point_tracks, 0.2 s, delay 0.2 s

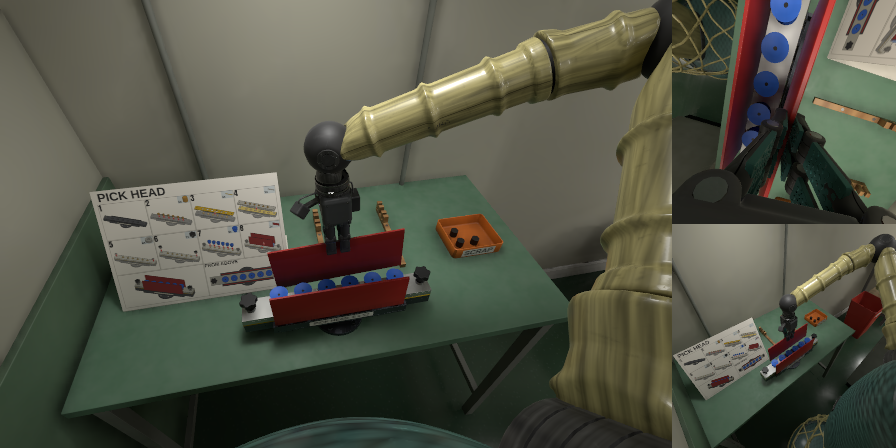R 3 43 707, 6 75 66, -19 -64 74, 6. Base. Head -22 44. Camera 1577, 0 -72 -70
0: (332.7, 198.7, 0.627)
1: (337.4, 247.0, 0.697)
2: (335.2, 238.9, 0.716)
base: (0.000, 0.000, 0.000)
head: (-0.384, 0.768)

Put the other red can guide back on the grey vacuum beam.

0: (330.2, 209.5, 0.639)
1: (334.9, 255.4, 0.710)
2: (333.2, 248.9, 0.725)
